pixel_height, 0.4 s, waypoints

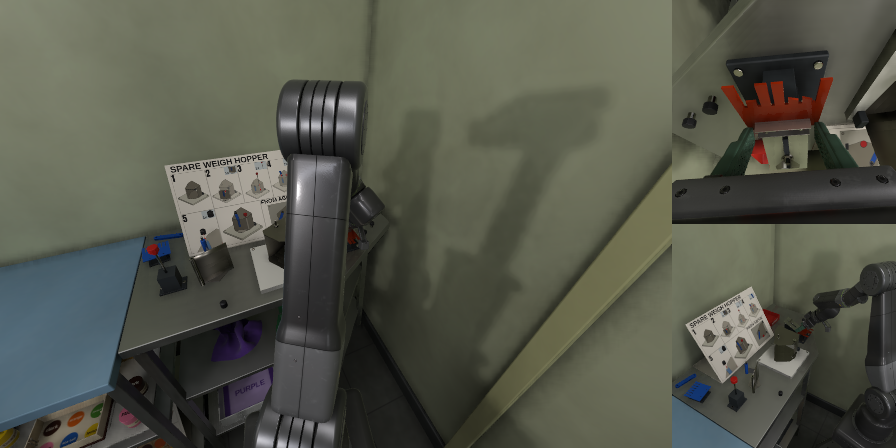R 22 533 707, -26 76 59, -92 0 -40, 66. Base. Camera 601, 0 59 81, 100 0 0

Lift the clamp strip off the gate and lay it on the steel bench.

R342228065500500500479 B500500500
